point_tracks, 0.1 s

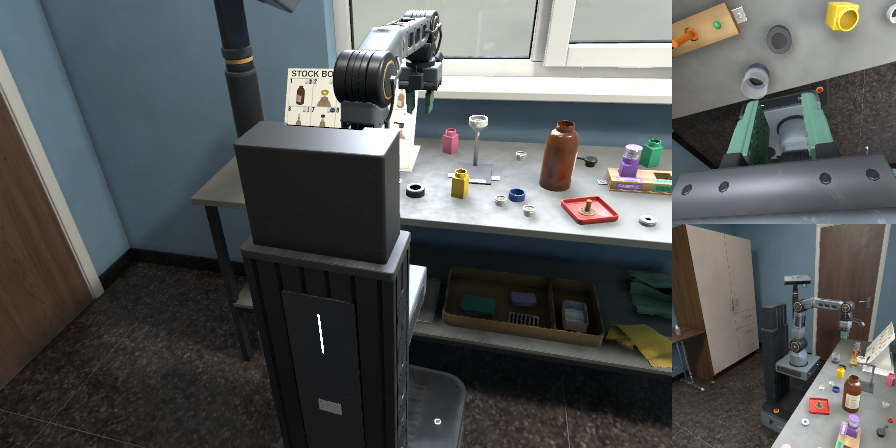R 209 -293 1224, 8 84 54, 92 15 -37, 34. Base. Camera 682, -7 -84 -54
0: (419.4, 56.5, 1.159)
1: (408.4, 105.0, 1.234)
2: (429.5, 106.3, 1.214)
base: (0.000, 0.000, 0.000)

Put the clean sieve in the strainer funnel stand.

0: (395.3, 56.5, 1.179)
1: (385.4, 104.6, 1.251)
2: (406.3, 105.2, 1.236)
